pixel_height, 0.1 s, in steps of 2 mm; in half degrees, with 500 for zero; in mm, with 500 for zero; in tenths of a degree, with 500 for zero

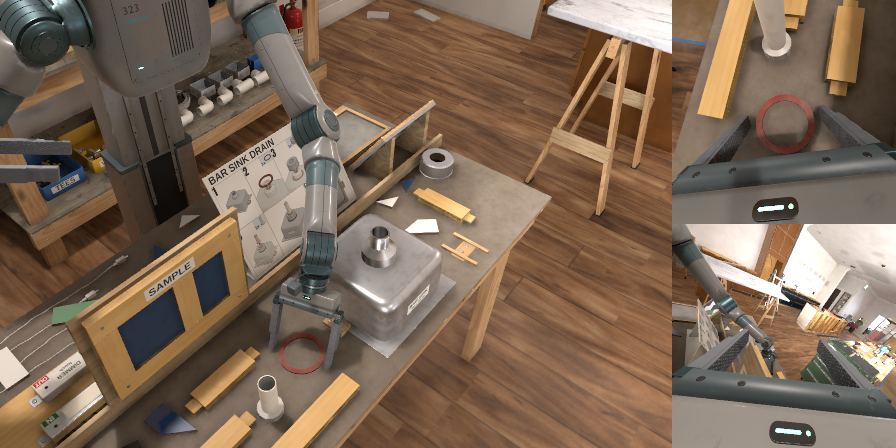R -464 616 784, 96 18 21, 26 -32 -91, 128. L -77 1162 768, -17 89 -42, -93 0 37, 128. Base. Camera 1979, 0 70 72, 100 0 0

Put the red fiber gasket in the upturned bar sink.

R057159682500500500500 L299351408500499500474 B500500500
